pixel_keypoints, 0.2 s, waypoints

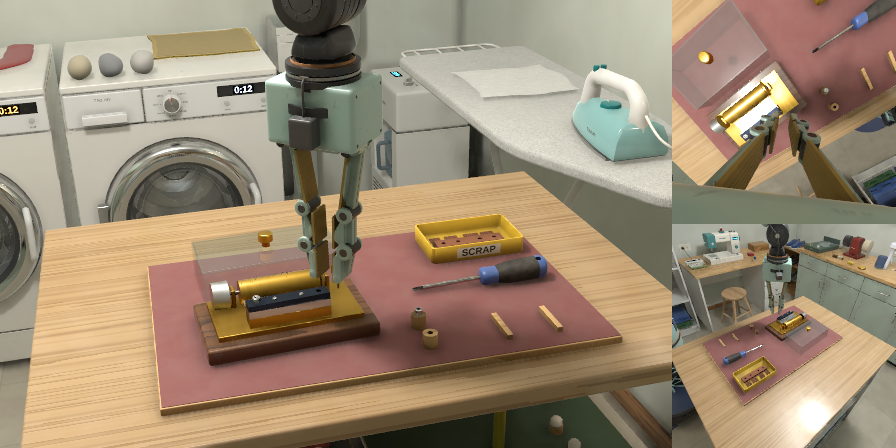R -7 46 1179, 3 91 41, 88 17 -44, 20. Camera 652, -3 -91 -41

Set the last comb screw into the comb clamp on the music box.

R509422503497551498527553508
